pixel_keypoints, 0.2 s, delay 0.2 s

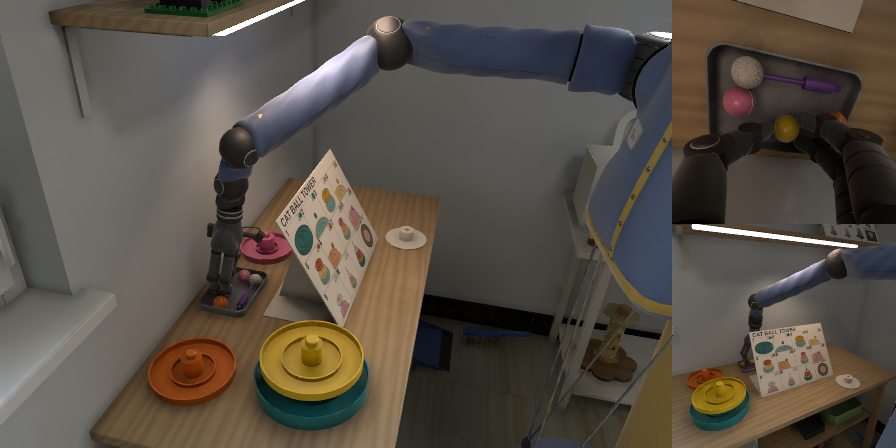R -271 144 1325, -14 89 43, -12 42 -90, 25, tips 0 -24 176, 15 24 178, -15 23 178. Camera 827, 2 -87 -50

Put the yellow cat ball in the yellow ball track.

R391520498390580492387589503t500508497i500494498m500494499
